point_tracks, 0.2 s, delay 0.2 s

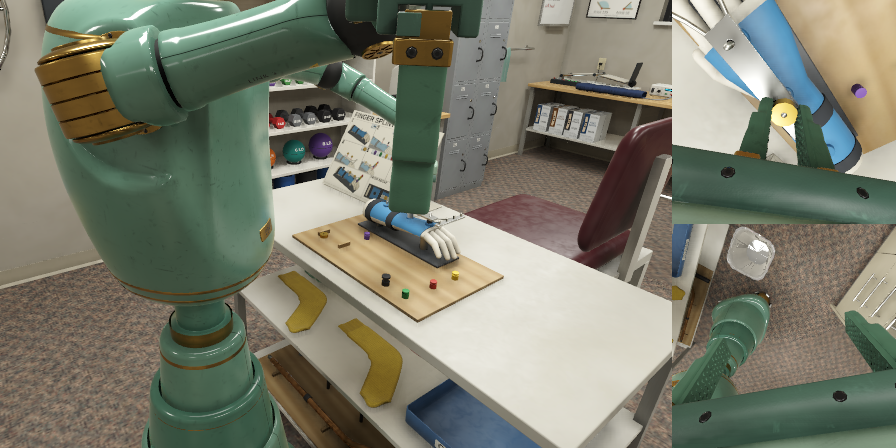R 49 -43 294, -3 91 42, -18 41 -89, 110. L 209 -58 1286, -3 90 43, -98 -11 16, 22. Base. Camera 620, 3 -91 -42
0: (436.1, -67.3, 0.243)
1: (416.1, 131.0, 0.352)
2: (409.3, 191.7, 0.236)
10: (415.5, 160.2, 1.234)
11: (403.2, 201.1, 1.289)
12: (418.7, 202.7, 1.282)
base: (0.000, 0.000, 0.000)

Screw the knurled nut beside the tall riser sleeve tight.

0: (436.2, -67.2, 0.243)
1: (416.2, 131.1, 0.352)
2: (409.4, 191.9, 0.236)
10: (415.6, 160.0, 1.234)
11: (405.4, 200.4, 1.293)
12: (416.8, 203.1, 1.278)
